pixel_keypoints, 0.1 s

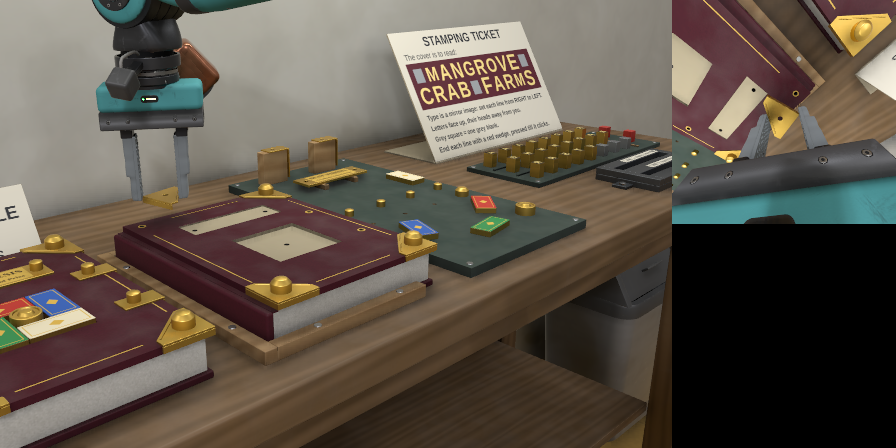R -203 -42 869, 1 94 33, -99 6 -14, 41. Base. Camera 315, -1 -95 -32

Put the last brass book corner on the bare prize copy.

R287303478322461472273462483 B500500500
